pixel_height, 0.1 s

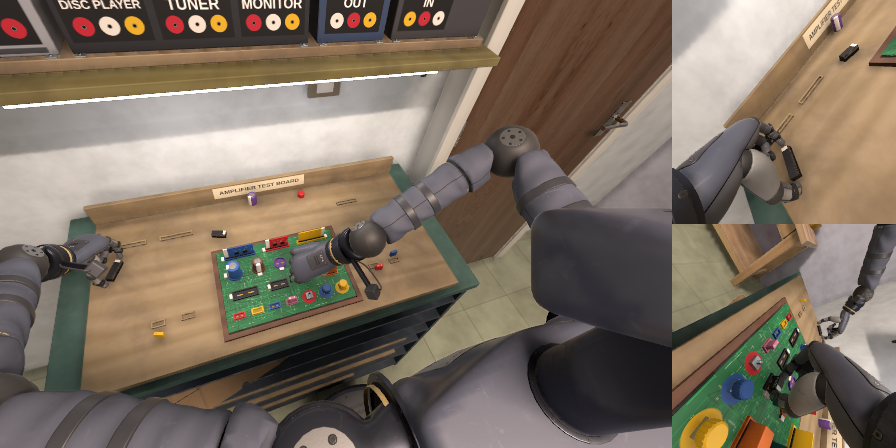R -7 686 381, -18 90 39, -90 0 -44, 9, tips 17 30 124, 15 61 125, 7 45 62, -10 43 56, -22 42 51. L -450 703 380, 0 100 3, -3 3 -100, 41, tips 15 -8 124, 15 -85 125, 6 -43 74, -10 -41 66, -21 -40 59. Camera 739, 8 78 62, 99 -11 0

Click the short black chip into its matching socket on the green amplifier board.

R302273053500500500491t500513497i502487495m500500500r500500500l500500500 L111267035500500500499t500500500i500500500m500500500r500500500l499500500
